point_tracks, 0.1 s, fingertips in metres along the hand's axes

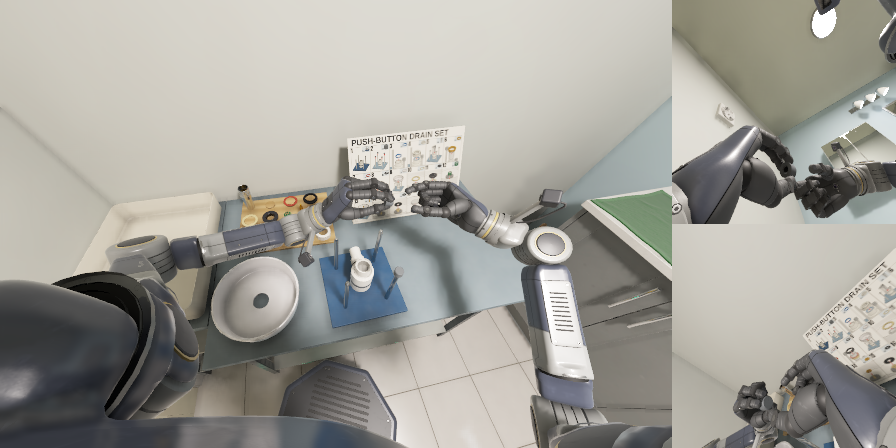R 163 -51 465, -100 2 -2, -3 -79 62, 22, tips 15 21 125, 15 72 126, 6 43 75, -10 40 66, -22 39 59. L 103 -48 467, 100 -2 2, 0 62 78, 13, tips 15 -33 124, 24 -62 125, 7 -61 124, -10 -43 56, -22 -41 51. Base. Head 13 52. Camera 664, 0 -62 -79
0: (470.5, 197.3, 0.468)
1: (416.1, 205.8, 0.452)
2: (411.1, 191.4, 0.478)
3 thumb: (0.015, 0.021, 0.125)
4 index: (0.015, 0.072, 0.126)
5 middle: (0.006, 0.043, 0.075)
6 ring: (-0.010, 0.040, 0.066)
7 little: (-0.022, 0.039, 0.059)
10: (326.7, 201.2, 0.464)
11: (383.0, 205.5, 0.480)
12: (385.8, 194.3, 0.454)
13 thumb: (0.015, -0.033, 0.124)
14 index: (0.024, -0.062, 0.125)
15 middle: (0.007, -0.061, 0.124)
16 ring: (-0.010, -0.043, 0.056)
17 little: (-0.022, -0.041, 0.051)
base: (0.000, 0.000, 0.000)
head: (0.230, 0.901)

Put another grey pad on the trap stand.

0: (468.3, 197.4, 0.468)
1: (413.7, 205.8, 0.452)
2: (409.0, 191.5, 0.477)
4 index: (0.016, 0.072, 0.126)
6 ring: (-0.010, 0.041, 0.067)
7 little: (-0.021, 0.039, 0.059)
10: (326.8, 201.2, 0.464)
11: (383.6, 203.4, 0.474)
12: (385.3, 196.7, 0.459)
13 thumb: (0.017, -0.049, 0.118)
14 index: (0.022, -0.052, 0.122)
15 middle: (0.006, -0.054, 0.121)
16 ring: (-0.011, -0.043, 0.056)
17 little: (-0.021, -0.041, 0.051)
